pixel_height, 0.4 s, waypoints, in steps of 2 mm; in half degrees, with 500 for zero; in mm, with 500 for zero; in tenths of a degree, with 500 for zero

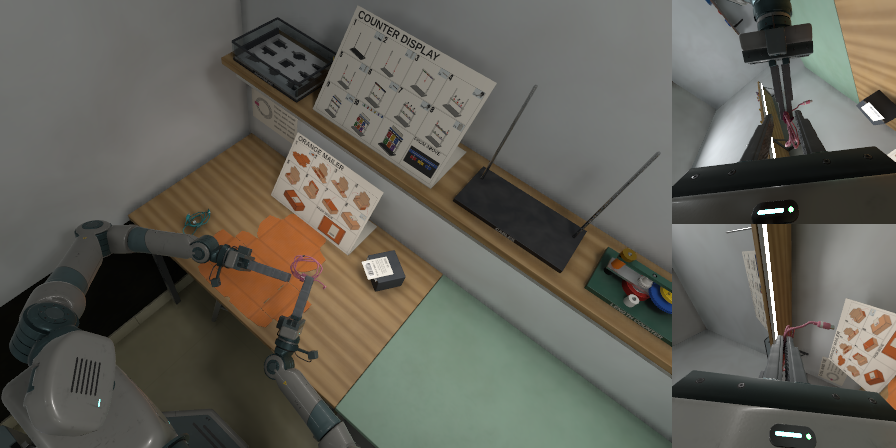R 49 1166 601, 27 -49 83, 16 87 47, 5. L -21 1169 610, 95 0 -31, 15 88 46, 40. Base. Camera 2308, 9 82 57, 99 -11 0

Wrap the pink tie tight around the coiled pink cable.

R308279571500500500495 L284276570500500500500 B500499500
